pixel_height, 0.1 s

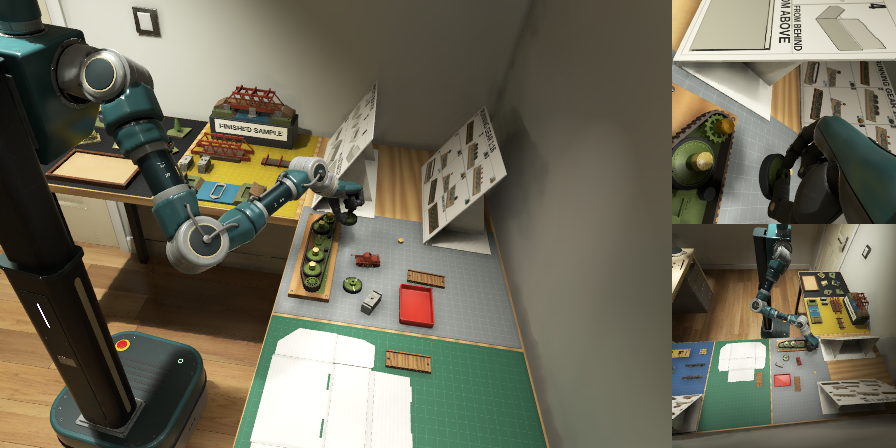R 102 742 939, 39 90 -17, 52 -6 86, 5, tips 17 32 106, 18 59 108, 7 45 66, -10 42 59, -21 40 53. Base. Camera 826, 5 63 77, 100 -9 0

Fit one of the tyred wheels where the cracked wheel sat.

R337218090499518499495t500503498i501495497m500500497r499501498l500501498 B500500500
